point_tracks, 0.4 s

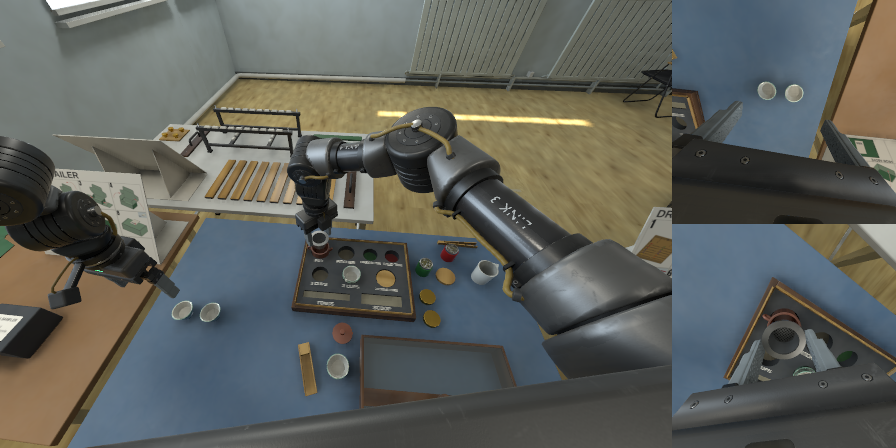R -52 38 736, 0 65 76, 78 -48 40, 58. L -396 130 505, 0 65 76, -98 -15 13, 110. Base. Camera 692, 0 -65 -76
0: (315.5, 208.1, 0.644)
1: (307.5, 241.9, 0.720)
2: (328.2, 229.1, 0.751)
10: (104.0, 253.4, 0.414)
11: (119.3, 279.2, 0.514)
12: (173.6, 290.9, 0.497)
base: (0.000, 0.000, 0.000)

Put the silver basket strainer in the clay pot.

0: (316.7, 214.1, 0.663)
1: (309.4, 246.2, 0.739)
2: (328.4, 234.2, 0.769)
10: (103.9, 253.4, 0.414)
11: (119.2, 279.2, 0.514)
12: (173.5, 290.9, 0.497)
